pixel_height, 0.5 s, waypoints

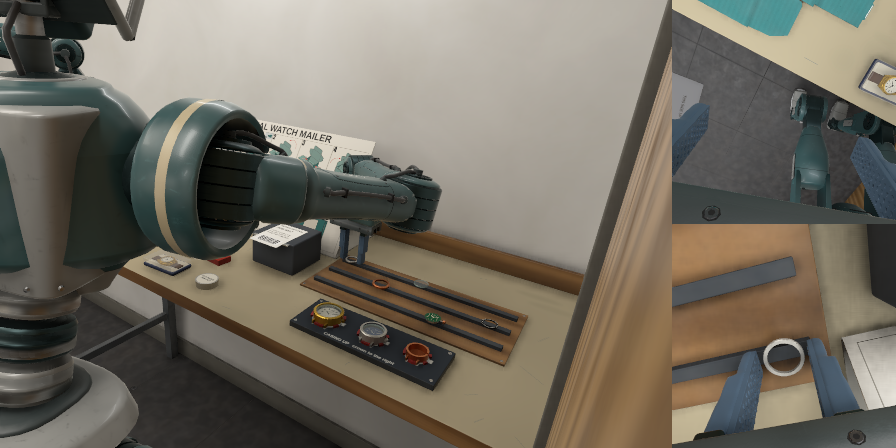R 70 461 970, 0 100 0, -83 0 55, 36. L -519 262 946, 0 100 0, 95 0 -32, 110. Base. Camera 486, 2 37 93, 100 -7 0

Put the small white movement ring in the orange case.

R351255023500500500490 L080157224 B500500500
